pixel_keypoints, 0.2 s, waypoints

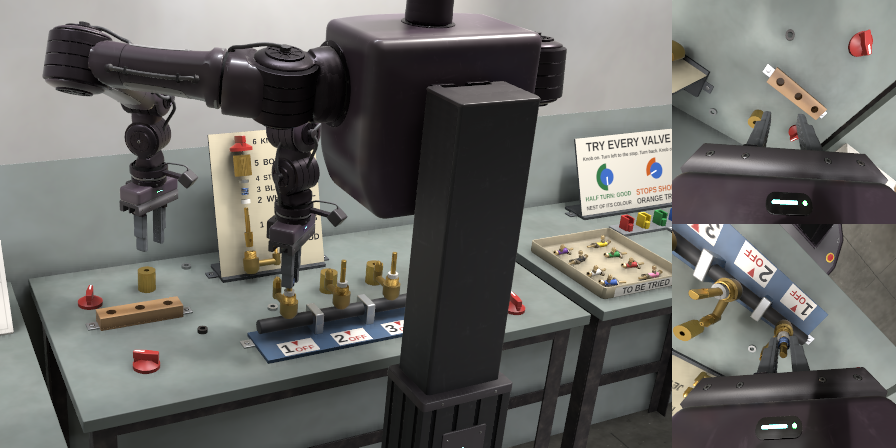R -84 100 1698, -6 91 40, -34 36 -87, 16. L -351 31 1743, -6 91 40, -51 32 -80, 37. Base. Camera 896, 6 -92 -40

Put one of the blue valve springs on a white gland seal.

R457497503456580501450590504 L314435500305530500325516500 B500500500
